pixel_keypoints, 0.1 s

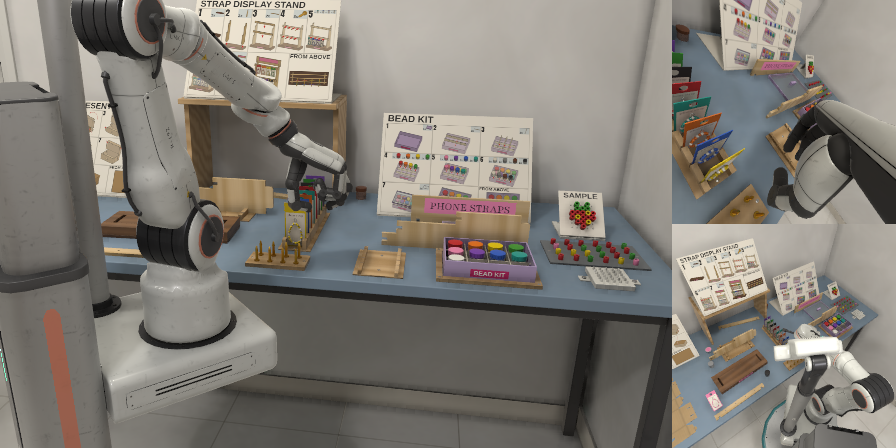R -37 -28 1346, 0 94 34, 96 -10 27, 16, tips 24 40 155, 24 93 157, 9 62 106, -14 57 93, -30 55 84. Base. Camera 543, 1 -94 -34

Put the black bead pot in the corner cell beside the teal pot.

R458401508453479508465477506t500500500i499500500m499500500r500501499l500501499 B500500500
